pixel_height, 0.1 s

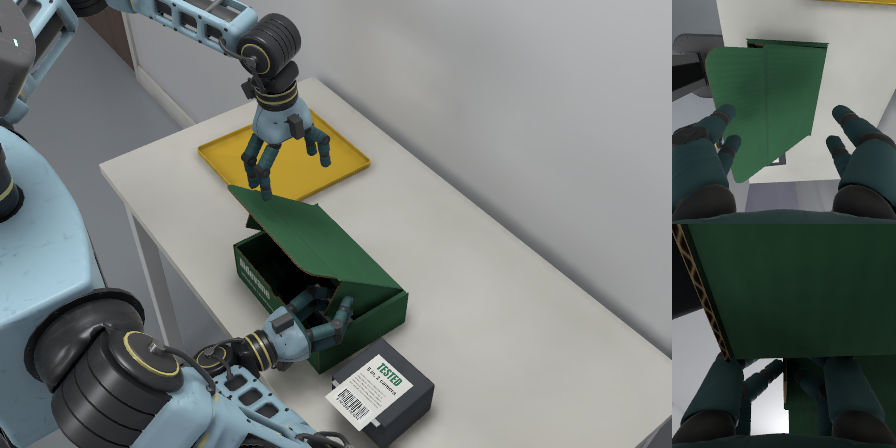R 17 891 687, 84 -5 54, -54 -8 84, 0, tips 19 -6 131, 19 7 131, -19 7 131, -19 -7 130. L -67 727 826, 8 100 0, 79 -7 61, 96, tips 19 56 131, 19 -56 131, -19 -56 131, -19 56 131. Base. Camera 1020, 1 72 70, 100 -1 0

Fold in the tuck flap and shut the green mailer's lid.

R342305128500500500500t500510495i500485493m500485493r500514493 L300195276504501503501t500500501i500500500m500500500r500500500 B500500500
